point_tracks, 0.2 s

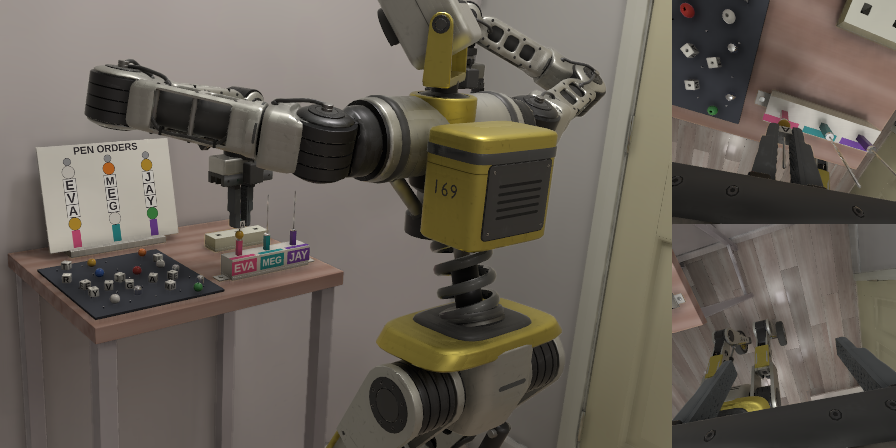R 232 -200 1549, -6 96 28, 79 -13 60, 110. L -175 -8 1408, -6 96 28, 70 -16 69, 13. Base. Camera 501, 6 -96 -28
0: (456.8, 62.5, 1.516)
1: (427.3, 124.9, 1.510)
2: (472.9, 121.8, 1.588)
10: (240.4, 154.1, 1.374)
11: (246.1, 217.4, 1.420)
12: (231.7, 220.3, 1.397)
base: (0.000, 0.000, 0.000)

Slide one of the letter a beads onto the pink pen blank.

0: (456.8, 62.4, 1.516)
1: (427.4, 124.9, 1.510)
2: (472.9, 121.7, 1.588)
10: (240.2, 157.3, 1.376)
11: (243.1, 221.0, 1.417)
12: (234.3, 222.8, 1.403)
